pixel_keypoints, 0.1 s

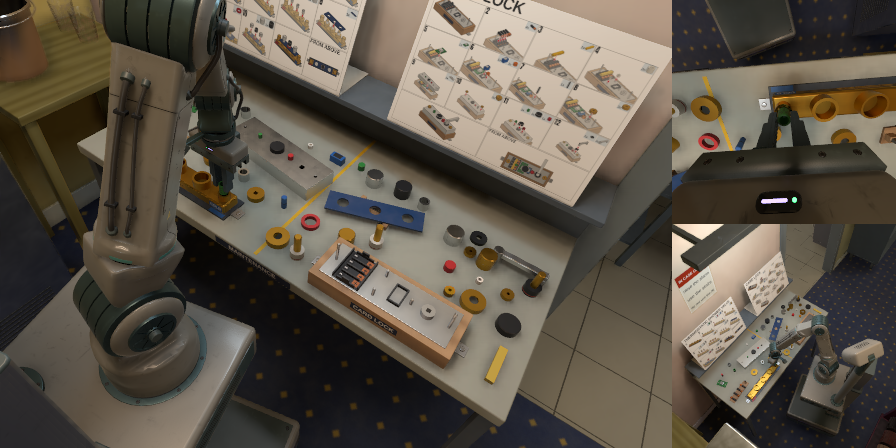R -237 -87 942, -11 65 75, -83 -48 29, 18. Base. Camera 745, 11 -66 -75

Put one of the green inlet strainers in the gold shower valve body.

R382373505391444508384437502 B500500500
